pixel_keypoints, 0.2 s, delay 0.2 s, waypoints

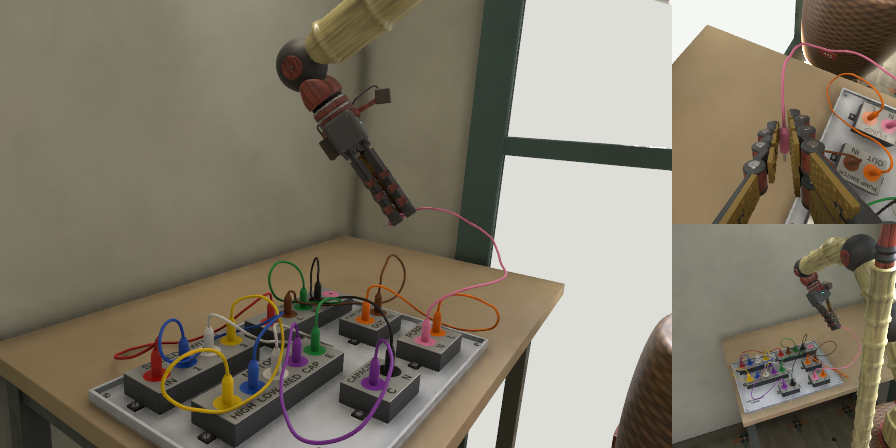R 104 -26 806, 57 81 12, -10 21 -97, 9. Camera 316, 6 -97 -22

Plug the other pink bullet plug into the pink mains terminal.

R473424433520498472525502484
